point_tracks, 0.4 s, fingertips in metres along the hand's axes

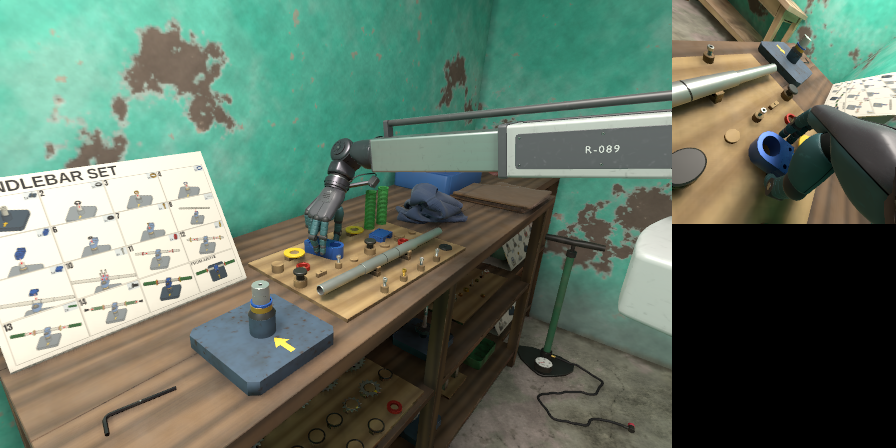R -20 49 977, -2 93 36, -53 30 -80, 56, tips 15 12 122, 24 83 123, 6 83 123, -8 31 78, -18 32 71. Base. Camera 433, 2 -93 -36
0: (327.4, 196.2, 0.934)
1: (335.0, 237.7, 1.007)
2: (318.3, 248.0, 0.947)
3 thumb: (0.015, 0.012, 0.122)
4 index: (0.024, 0.083, 0.123)
5 middle: (0.006, 0.083, 0.123)
6 ring: (-0.008, 0.031, 0.078)
7 little: (-0.018, 0.032, 0.071)
base: (0.000, 0.000, 0.000)

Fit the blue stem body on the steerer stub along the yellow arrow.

0: (327.3, 199.6, 0.937)
1: (334.4, 241.0, 1.008)
2: (318.9, 250.8, 0.952)
3 thumb: (0.015, 0.015, 0.122)
4 index: (0.024, 0.080, 0.123)
5 middle: (0.006, 0.078, 0.123)
6 ring: (-0.008, 0.031, 0.077)
7 little: (-0.017, 0.032, 0.071)
